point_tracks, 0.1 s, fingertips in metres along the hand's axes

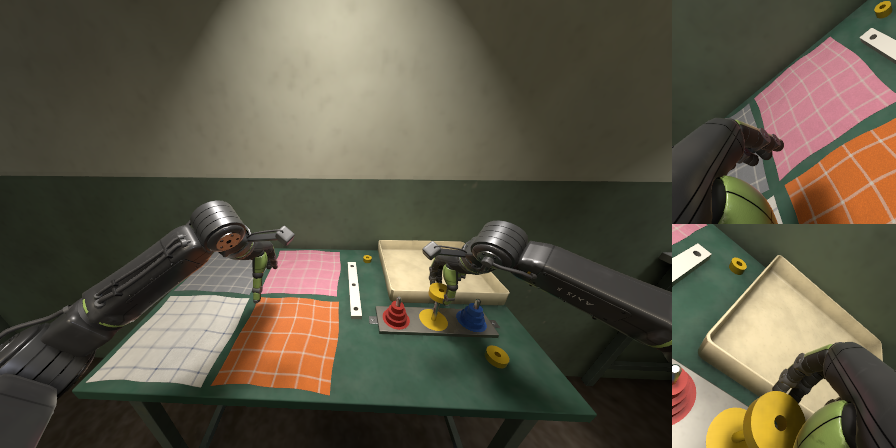R 262 165 558, -1 90 43, 4 -43 90, 48, tips 15 13 125, 24 77 126, 7 77 125, -10 43 56, -22 42 51. L -170 134 540, 0 90 43, -4 43 -90, 96, tips 15 12 123, 21 -106 124, 4 -106 125, -13 -107 122, -28 -104 102. Base. Camera 1309, 0 -90 -44
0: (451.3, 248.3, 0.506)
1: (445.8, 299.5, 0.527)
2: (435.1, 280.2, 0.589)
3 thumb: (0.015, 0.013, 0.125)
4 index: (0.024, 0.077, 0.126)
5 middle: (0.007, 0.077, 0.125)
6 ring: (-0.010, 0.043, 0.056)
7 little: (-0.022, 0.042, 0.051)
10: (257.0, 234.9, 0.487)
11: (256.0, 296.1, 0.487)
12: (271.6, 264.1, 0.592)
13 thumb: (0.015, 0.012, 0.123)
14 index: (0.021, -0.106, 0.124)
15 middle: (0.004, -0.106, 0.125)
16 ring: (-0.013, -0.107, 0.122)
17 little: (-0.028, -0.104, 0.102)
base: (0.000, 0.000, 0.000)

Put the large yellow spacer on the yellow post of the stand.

0: (450.9, 251.9, 0.512)
1: (444.1, 300.0, 0.540)
2: (436.0, 284.8, 0.589)
3 thumb: (0.016, 0.035, 0.121)
4 index: (0.023, 0.066, 0.124)
5 middle: (0.006, 0.066, 0.123)
7 little: (-0.021, 0.042, 0.051)
10: (257.0, 234.9, 0.487)
11: (256.0, 296.1, 0.487)
12: (271.6, 264.2, 0.592)
